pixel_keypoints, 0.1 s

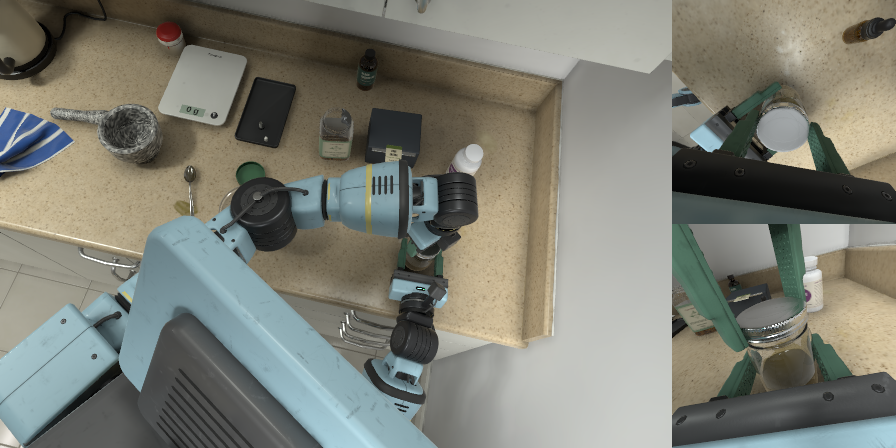R 183 52 968, 17 -84 52, 98 18 -2, 64. L 183 36 916, -4 36 93, 84 -49 23, 61. Base. Camera 962, 5 -36 -93

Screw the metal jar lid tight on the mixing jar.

R580611500566530500601540500 L603493500602512499574538501
